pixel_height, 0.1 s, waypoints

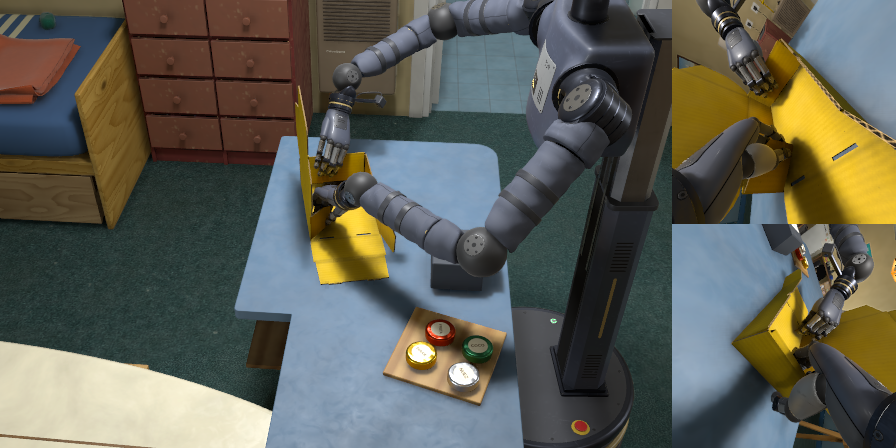R -41 1196 1698, -40 91 -7, 13 -2 -99, 37, tips 16 28 122, 21 80 126, 4 80 124, -12 97 122, -27 87 110. L -41 1214 1483, -35 94 0, 21 8 -97, 0, tips 19 -59 121, 19 -74 125, 3 -57 129, -11 -51 119, -23 -85 109. Base. Camera 1236, -1 63 77, 100 2 0

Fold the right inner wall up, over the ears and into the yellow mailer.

R327164040499501500476t501513497i500484498m500489499r500496500l499503499 L328228009499499496500t502469477i501512497m502524488r500501500l496502501
